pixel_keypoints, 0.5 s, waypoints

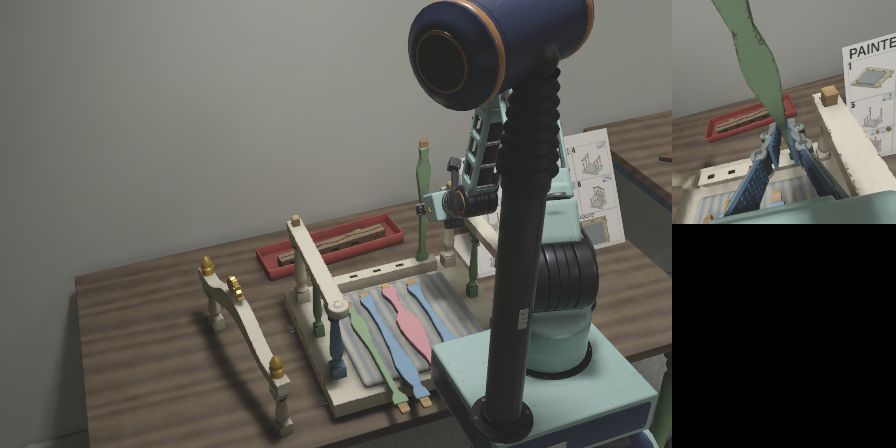R 204 -36 1786, -23 4 97, 95 -22 23, 13. Base. Camera 1169, -5 -83 -56

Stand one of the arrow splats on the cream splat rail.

R607470500579478499598472501
